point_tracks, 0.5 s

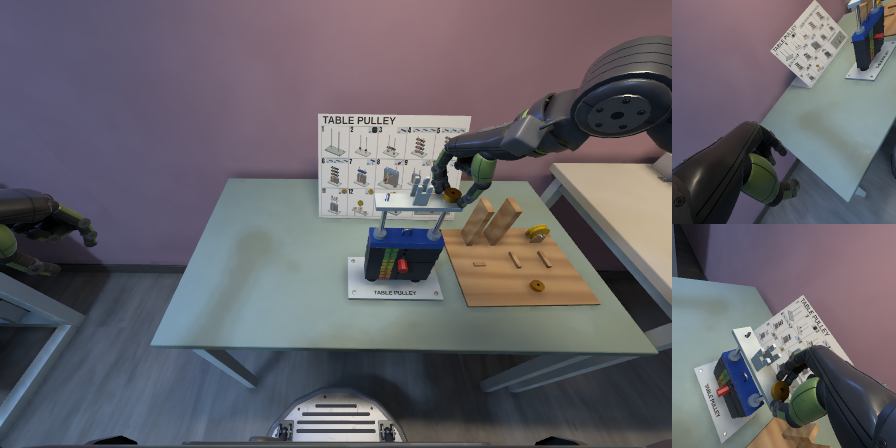R 200 -53 430, 0 67 74, -50 -64 58, 27, tips 15 25 124, 23 68 125, 6 67 125, -10 40 65, -22 39 59. L -395 43 372, 1 66 75, -43 68 -59, 23, tips 15 -20 125, 15 -74 125, 6 -43 74, -10 -40 66, -21 -39 60. Base. Head 0 49. Camera 584, 0 -66 -75
0: (482.1, 124.7, 0.341)
1: (462.9, 200.0, 0.416)
2: (441.5, 184.3, 0.444)
3: (0.015, 0.025, 0.124)
4: (0.023, 0.068, 0.125)
5: (0.006, 0.067, 0.125)
6: (-0.010, 0.040, 0.065)
7: (-0.022, 0.039, 0.059)
10: (-18.6, 191.2, 0.282)
11: (52.2, 263.6, 0.359)
12: (83.0, 241.7, 0.385)
13: (0.015, -0.020, 0.125)
14: (0.015, -0.074, 0.125)
15: (0.006, -0.043, 0.074)
16: (-0.010, -0.040, 0.066)
17: (-0.021, -0.039, 0.060)
base: (0.000, 0.000, 0.000)
head: (0.001, 0.848)

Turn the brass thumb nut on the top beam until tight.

0: (482.5, 124.7, 0.340)
1: (458.6, 195.6, 0.423)
2: (445.1, 188.0, 0.436)
3: (0.017, 0.044, 0.120)
4: (0.022, 0.060, 0.123)
5: (0.006, 0.059, 0.123)
6: (-0.010, 0.040, 0.063)
7: (-0.021, 0.039, 0.057)
10: (-18.8, 191.2, 0.281)
11: (52.1, 263.6, 0.359)
12: (82.9, 241.8, 0.384)
16: (-0.010, -0.040, 0.065)
